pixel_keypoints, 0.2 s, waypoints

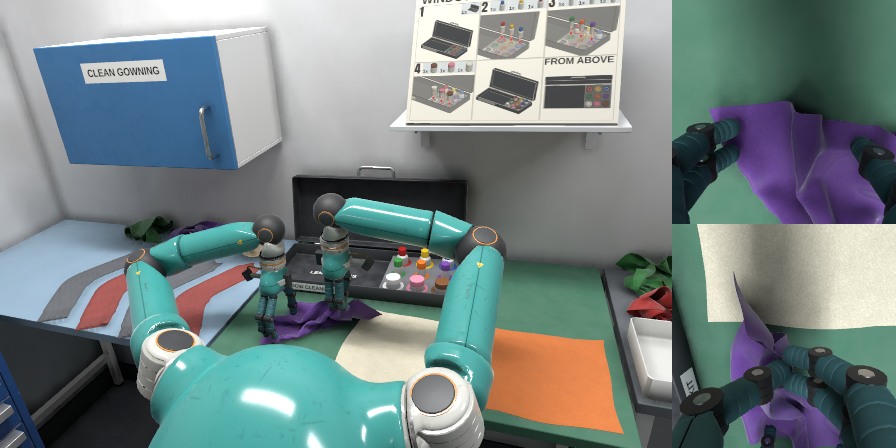R 14 176 1096, 10 86 49, -33 50 -80, 0, tips 0 -4 142, 12 7 145, -12 6 144. L -133 232 1150, 6 93 35, 42 -34 84, 89, tips 0 63 147, 12 -42 146, -12 -43 147. Base. Camera 698, -8 -91 -42

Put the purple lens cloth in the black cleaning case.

R500549500507611500504619500t500513493i500488495m500491496 L437582498450637486436660518t500472499i500518498m500518498 B500500500
